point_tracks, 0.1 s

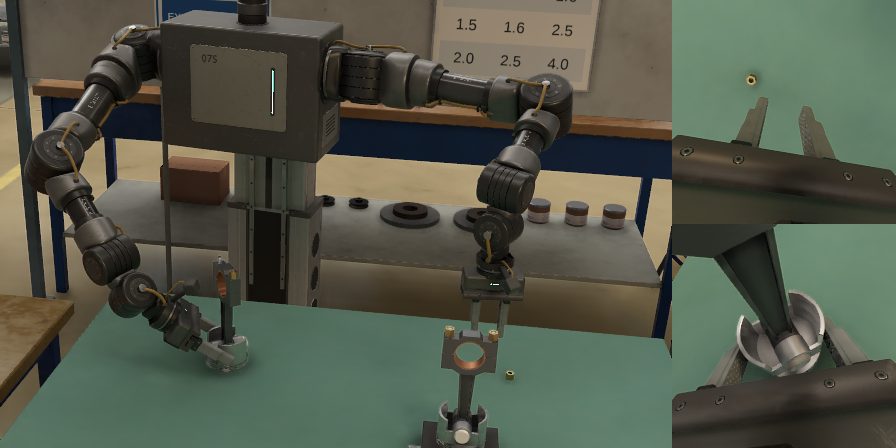R -216 239 1869, 79 51 35, 16 38 -91, 80. L 285 199 1816, -4 92 38, -100 -4 0, 37. Camera 969, 4 -92 -38
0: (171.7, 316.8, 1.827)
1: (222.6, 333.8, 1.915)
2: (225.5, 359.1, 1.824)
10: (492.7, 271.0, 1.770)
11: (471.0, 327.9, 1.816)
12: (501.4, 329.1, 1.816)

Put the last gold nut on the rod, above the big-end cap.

0: (171.6, 316.7, 1.827)
1: (222.7, 335.2, 1.909)
2: (225.3, 357.1, 1.830)
10: (510.9, 282.2, 1.779)
11: (489.8, 340.1, 1.820)
12: (518.7, 338.3, 1.830)
